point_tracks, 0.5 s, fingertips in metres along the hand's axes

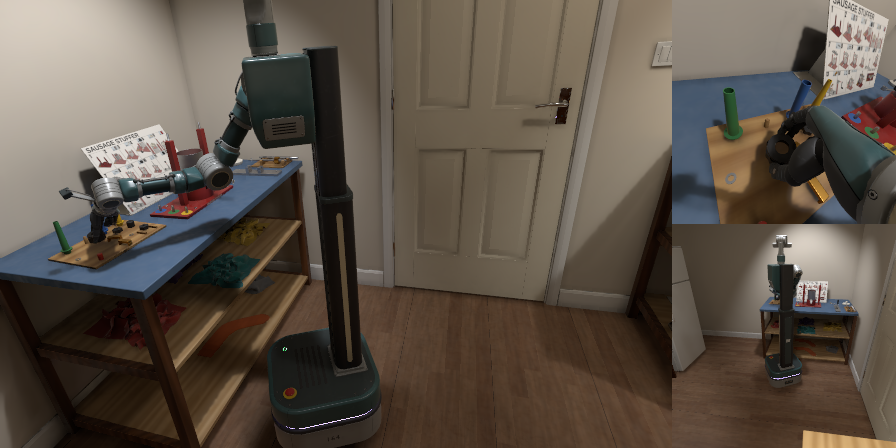R -775 34 1296, -33 88 34, -40 -45 80, 43, tips 15 17 124, 24 75 125, 7 76 125, -9 41 57, -21 40 52. Base. Camera 1349, -7 -90 -43
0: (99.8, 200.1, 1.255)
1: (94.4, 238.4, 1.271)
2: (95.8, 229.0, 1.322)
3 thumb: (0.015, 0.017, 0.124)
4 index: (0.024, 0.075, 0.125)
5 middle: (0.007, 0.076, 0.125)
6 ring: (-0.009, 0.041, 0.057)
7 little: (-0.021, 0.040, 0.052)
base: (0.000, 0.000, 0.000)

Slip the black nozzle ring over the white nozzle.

0: (111.8, 189.4, 1.292)
1: (115.8, 227.2, 1.294)
2: (108.0, 225.2, 1.321)
3 thumb: (0.016, 0.037, 0.120)
4 index: (0.023, 0.064, 0.123)
5 middle: (0.006, 0.067, 0.123)
6 ring: (-0.010, 0.043, 0.056)
7 little: (-0.022, 0.042, 0.050)
